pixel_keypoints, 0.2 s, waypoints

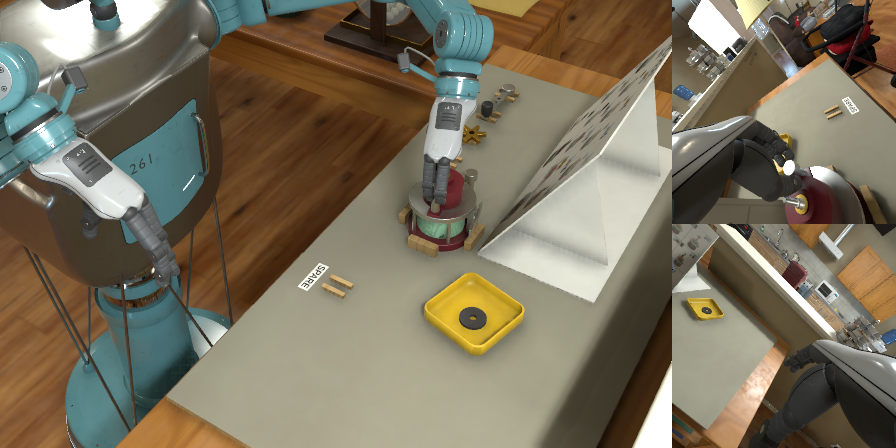R -228 28 902, 3 73 68, 83 36 -42, 96, tips 15 -12 123, 21 106 124, 4 106 125. L 152 -57 1238, 3 73 69, 20 -68 71, 22, tips 15 -27 124, 23 -64 126, 6 -65 125. Base. Camera 944, -3 -73 -68

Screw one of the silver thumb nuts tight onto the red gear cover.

R268409500t500500500 L603344499594427500604456497t500500500i500499500m500499500 B500500500
